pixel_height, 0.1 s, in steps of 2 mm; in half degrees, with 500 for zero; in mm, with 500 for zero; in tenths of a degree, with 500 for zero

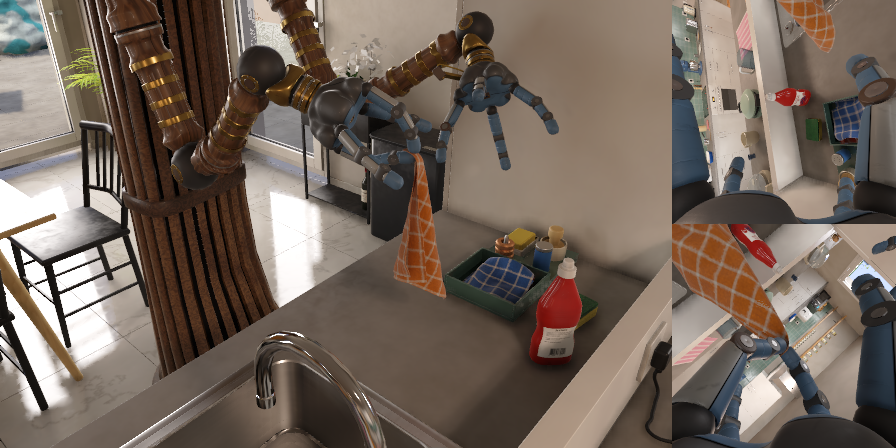R 113 350 885, 87 42 -27, 39 -91 -16, 0, tips 0 -9 176, 115 0 177, 0 7 174, -116 0 177. L 307 415 1087, 3 61 -79, -92 33 23, 195, tips 0 110 179, 146 0 158, 0 -110 179, -146 0 157. Base. Camera 1686, -1 48 88, 100 3 0

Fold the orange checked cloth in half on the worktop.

R409150668t500513492i500500500m500481486r499500499 L494140635t500500499i500500500m500500500r500500500 B500500500
